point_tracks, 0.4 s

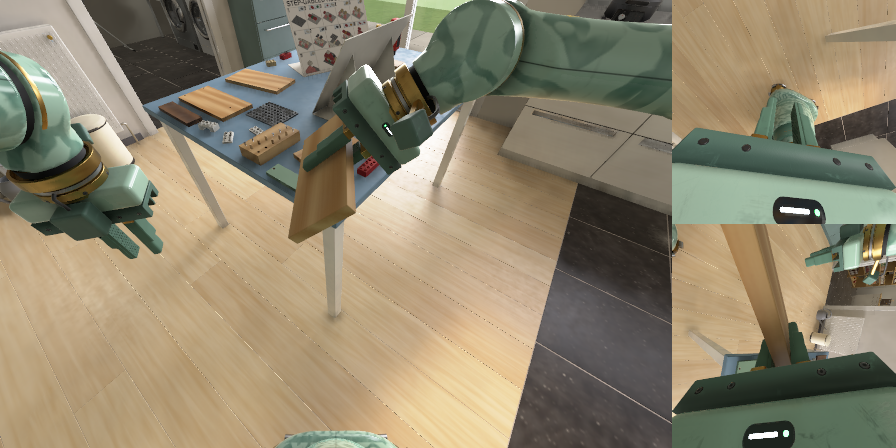R -24 -77 343, -77 42 49, -64 -50 -58, 15. L -280 32 365, 0 63 77, 97 -20 16, 22. Base. Head 0 50. Camera 482, 0 -64 -77
0: (395.0, 110.4, 0.284)
1: (325.6, 174.1, 0.353)
2: (308.2, 158.1, 0.333)
10: (75.4, 182.4, 0.272)
11: (157.2, 242.3, 0.368)
12: (125.5, 248.5, 0.362)
base: (0.000, 0.000, 0.000)
head: (-0.002, 0.874)

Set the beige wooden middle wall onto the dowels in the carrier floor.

0: (394.0, 110.2, 0.284)
1: (321.3, 170.8, 0.349)
2: (311.2, 161.5, 0.337)
10: (74.7, 182.6, 0.273)
11: (156.6, 242.4, 0.369)
12: (125.0, 248.6, 0.362)
base: (0.002, -0.051, 0.084)
